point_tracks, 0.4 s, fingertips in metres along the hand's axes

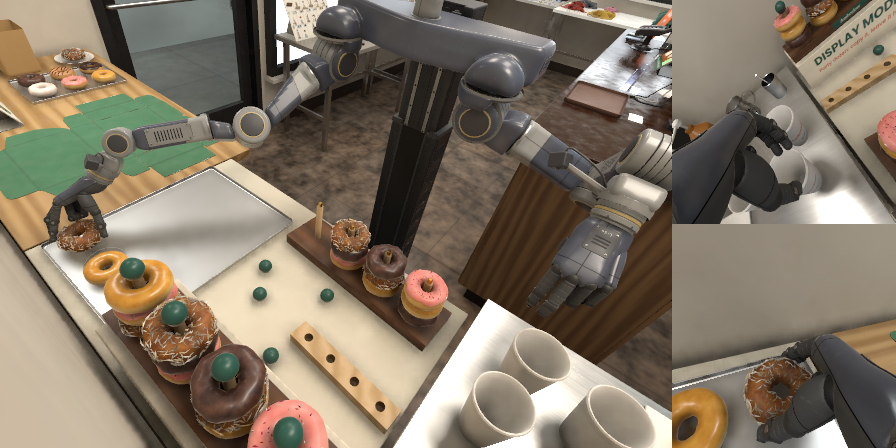R -603 23 834, 2 97 24, -97 8 -21, 85, tips 15 -2 125, 23 100 126, 6 96 126, -10 40 62, -21 40 56. L 329 110 559, -10 72 68, 65 -48 60, 39, tips 15 -20 125, 24 -74 125, 6 -74 125, -10 -40 66, -21 -39 59. Base. Camera 689, 9 -72 -68
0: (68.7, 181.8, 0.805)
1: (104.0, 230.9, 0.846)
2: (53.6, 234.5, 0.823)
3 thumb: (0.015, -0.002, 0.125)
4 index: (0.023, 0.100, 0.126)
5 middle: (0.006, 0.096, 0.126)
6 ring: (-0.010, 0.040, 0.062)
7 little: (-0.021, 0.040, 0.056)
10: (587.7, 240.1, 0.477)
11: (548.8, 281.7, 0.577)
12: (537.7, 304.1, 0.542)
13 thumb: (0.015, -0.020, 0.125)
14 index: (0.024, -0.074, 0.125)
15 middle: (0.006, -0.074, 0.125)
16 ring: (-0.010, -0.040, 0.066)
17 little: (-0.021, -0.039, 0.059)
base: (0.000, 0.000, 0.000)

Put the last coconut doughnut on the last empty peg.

0: (94.8, 164.8, 0.783)
1: (126.3, 216.2, 0.821)
2: (82.9, 219.2, 0.803)
3 thumb: (0.015, 0.003, 0.125)
4 index: (0.024, 0.100, 0.126)
5 middle: (0.006, 0.091, 0.126)
6 ring: (-0.010, 0.040, 0.059)
7 little: (-0.021, 0.041, 0.054)
10: (588.5, 240.2, 0.478)
11: (549.4, 281.8, 0.577)
12: (538.3, 304.2, 0.542)
17 little: (-0.022, -0.039, 0.059)
